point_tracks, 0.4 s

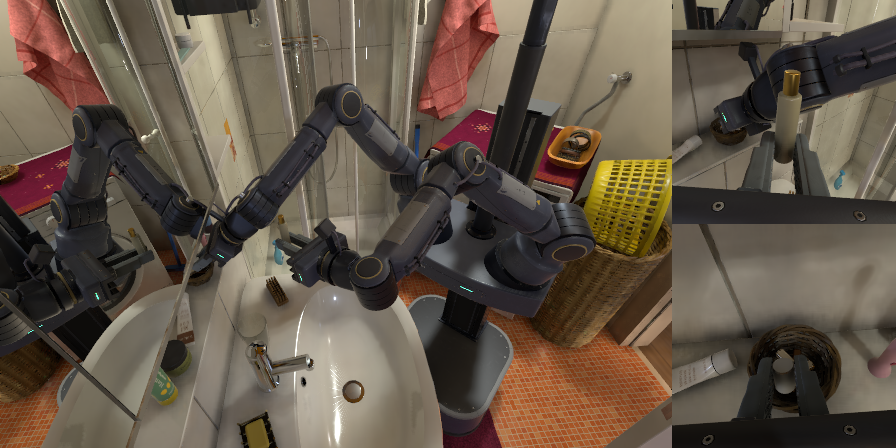R -330 92 838, -72 56 41, -8 -65 75, 17. L -100 34 700, -72 -27 64, 67 -52 53, 16. Camera 823, -6 -76 -65
0: (227.8, 233.9, 0.789)
1: (196.1, 266.9, 0.824)
2: (199.6, 255.5, 0.852)
10: (327.6, 260.2, 0.623)
11: (291.9, 235.4, 0.709)
12: (278.7, 245.1, 0.690)

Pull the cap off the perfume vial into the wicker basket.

0: (228.0, 237.7, 0.797)
1: (195.9, 272.6, 0.826)
2: (200.7, 256.6, 0.866)
10: (327.6, 260.3, 0.623)
11: (289.0, 237.5, 0.705)
12: (281.6, 243.0, 0.695)
